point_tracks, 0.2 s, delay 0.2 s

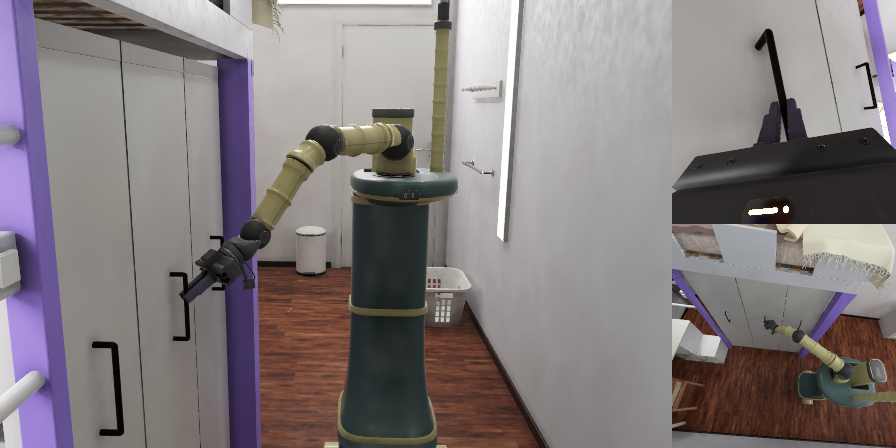R -339 163 1339, -63 62 -47, 68 15 -72, 11. Camera 1381, 1 -98 -20
0: (224.6, 260.5, 1.395)
1: (183.5, 292.8, 1.350)
2: (190.2, 296.0, 1.328)

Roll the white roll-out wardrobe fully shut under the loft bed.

0: (219.1, 260.7, 1.395)
1: (178.4, 293.0, 1.347)
2: (182.6, 295.0, 1.332)
